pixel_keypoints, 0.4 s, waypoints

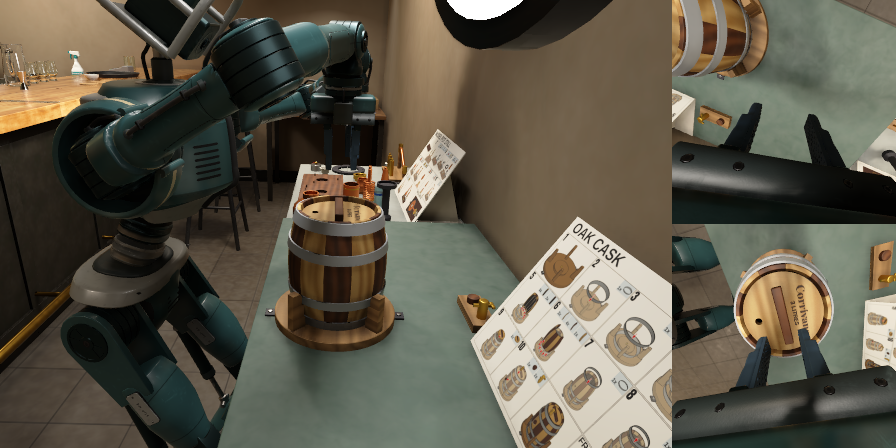R 9 -112 860, -3 93 37, 100 3 1, 34. L 38 -167 1103, -1 98 20, -15 -20 97, 52. Base. Camera 531, 4 -93 -36

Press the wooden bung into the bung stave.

R506305500489405499519406499 L516314500 B499501498
